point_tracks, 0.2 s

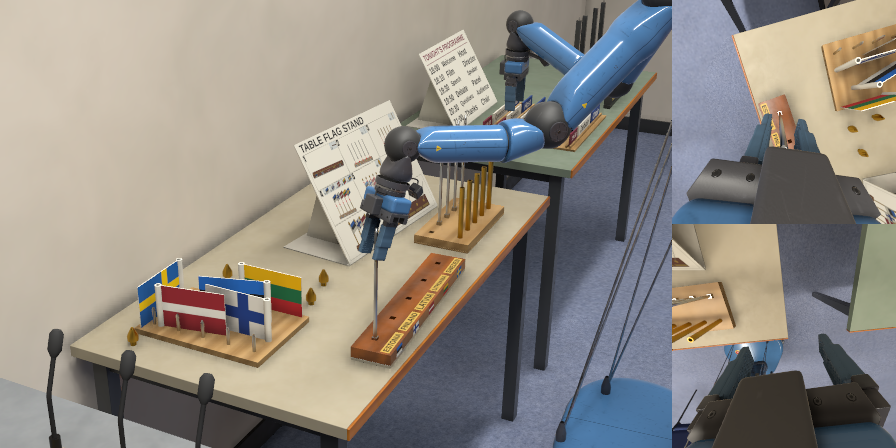R 512 -351 2864, 1 92 40, 40 -37 84, 94. L 75 54 2025, -26 94 20, -59 -32 74, 34. Base. Camera 1865, -1 -92 -40
0: (516.3, 59.4, 2.816)
1: (508.5, 105.9, 2.816)
2: (518.3, 95.2, 2.912)
10: (388.0, 193.5, 2.000)
11: (363.7, 245.2, 2.045)
12: (380.3, 254.3, 2.004)
base: (0.000, 0.000, 0.000)

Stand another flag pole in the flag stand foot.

0: (516.3, 59.4, 2.816)
1: (508.5, 105.9, 2.817)
2: (518.3, 95.2, 2.912)
10: (388.0, 185.3, 1.993)
11: (363.6, 237.4, 2.038)
12: (380.3, 246.4, 1.997)
